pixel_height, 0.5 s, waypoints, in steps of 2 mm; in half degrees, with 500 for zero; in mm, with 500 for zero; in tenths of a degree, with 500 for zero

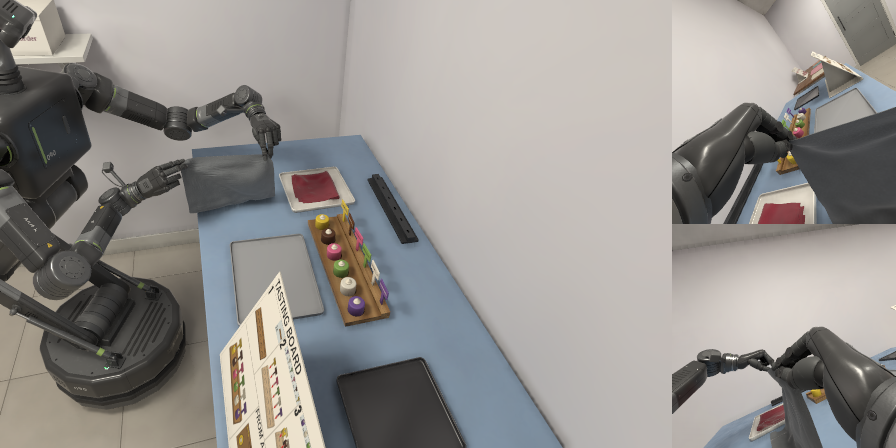R -412 754 1099, 70 -1 72, 52 -69 -51, 0, tips 15 45 124, 25 48 125, 6 48 126, -10 43 56, -22 42 51. L -163 752 1175, 27 83 -48, -41 55 73, 0, tips 17 -49 124, 27 -53 126, 5 -40 121, -10 -43 56, -22 -42 51. Base. Camera 1770, 5 66 75, 100 -7 0

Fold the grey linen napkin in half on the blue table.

R183180491500499501501t505534481i493483492m499483489r500499500l500500500 L269170492502500501501t502469482i491523490m498509494r500500500l501501501 B500500500
